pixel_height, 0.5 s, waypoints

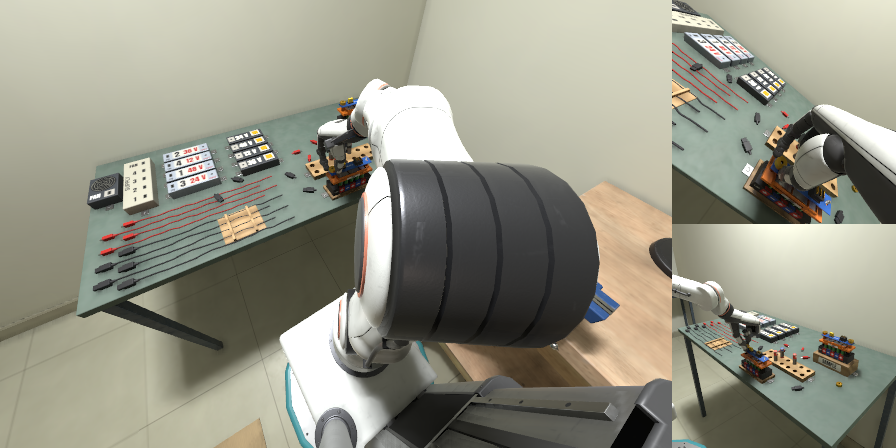R -13 474 582, -4 100 6, -55 -7 83, 0, tips 7 51 177, 34 81 178, 10 63 98, -14 59 88, -31 58 79. Base. Camera 589, 0 80 60, 100 0 0

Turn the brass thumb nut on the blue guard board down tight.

R331166115501501500500t519512495i491490495m500500500r500500500l501500500 B500500500
